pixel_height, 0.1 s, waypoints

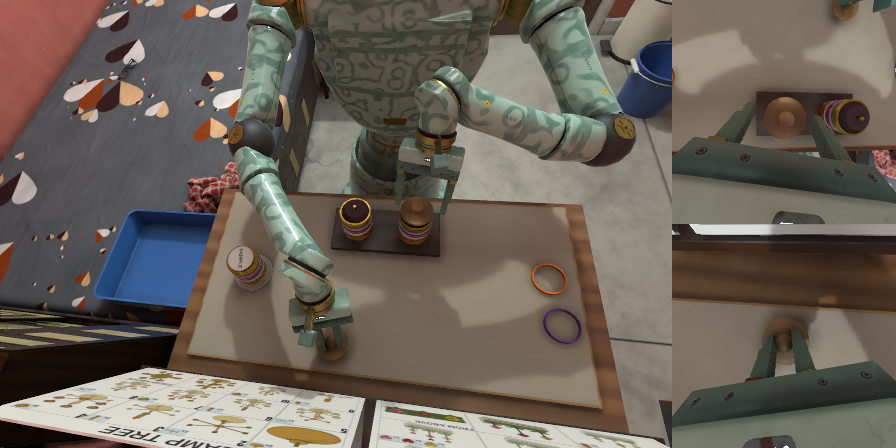R -102 738 128, 7 91 -41, -99 0 -16, 22. L 93 626 370, -14 90 -40, -95 0 32, 78. Base. Camera 785, -11 88 47, 99 12 0

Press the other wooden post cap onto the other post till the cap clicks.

R336289098500500500489 L470217172500500500500 B500500500
